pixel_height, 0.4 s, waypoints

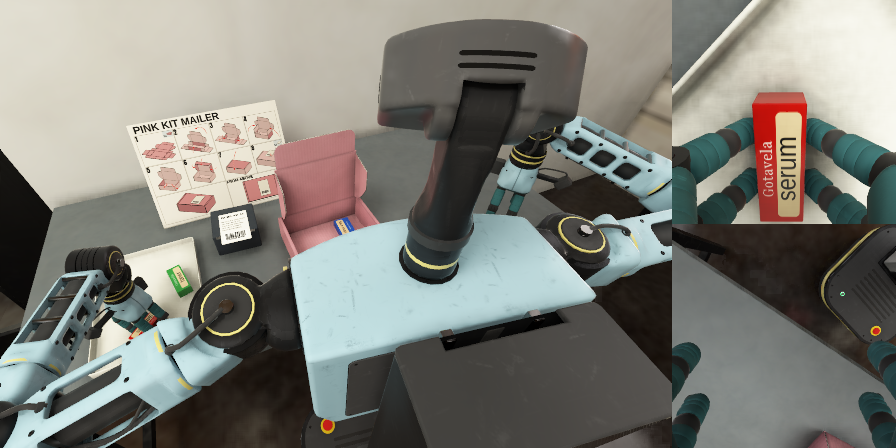R 376 500 547, 1 100 0, -53 0 -85, 102, tips 19 -59 131, 19 59 131, -19 58 131, -19 -59 131. L -428 681 360, 0 100 0, -94 0 33, 23, tips 19 17 131, 19 -21 131, -19 -21 131, -19 18 131. Base. Camera 701, 0 70 71, 100 0 0

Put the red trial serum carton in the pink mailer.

R500210201499500500499t500501499i500499500m500500500r500500500 L136311076500500500485t500487494i500520492m500520492r500481492 B500500500
